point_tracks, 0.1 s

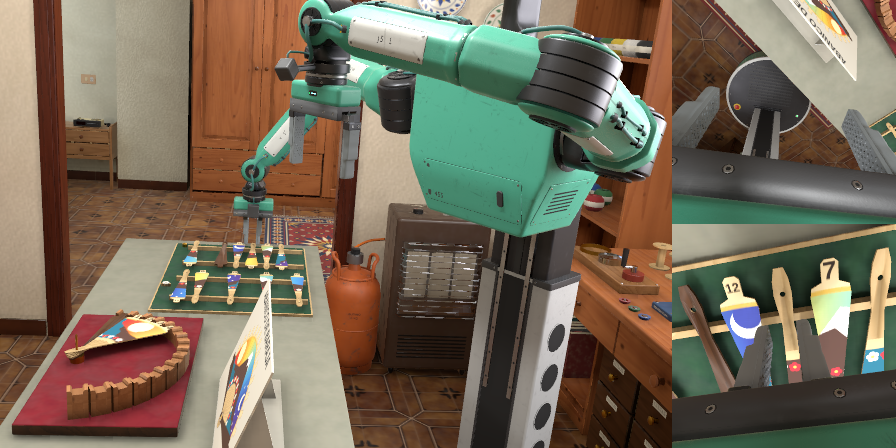R -243 45 2059, -8 96 27, 99 5 10, 23. L -23 -94 1099, -7 96 27, -66 -25 70, 110. Base. Camera 672, 7 -96 -27
0: (253.0, 198.3, 2.027)
1: (243.6, 238.1, 2.057)
2: (258.4, 238.9, 2.062)
10: (325.4, 83.1, 1.066)
11: (293.9, 154.1, 1.145)
12: (348.7, 170.2, 1.054)
base: (0.000, 0.000, 0.000)

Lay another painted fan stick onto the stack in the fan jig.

0: (253.1, 200.5, 2.023)
1: (243.9, 240.4, 2.053)
2: (258.7, 241.1, 2.057)
10: (325.2, 83.1, 1.067)
11: (293.8, 154.1, 1.145)
12: (348.5, 170.2, 1.054)
